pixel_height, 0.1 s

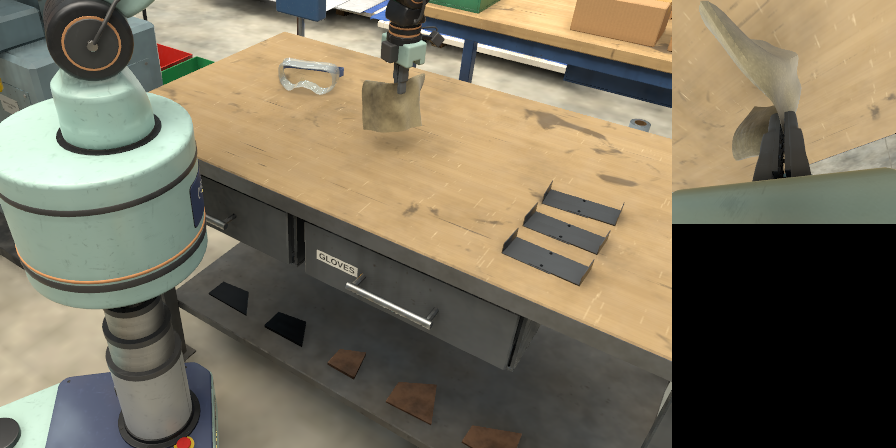R 144 568 1206, 0 100 0, 56 0 -83, 2. Camera 875, 1 60 80, 100 -2 0

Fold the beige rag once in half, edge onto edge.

R398099303503500502499
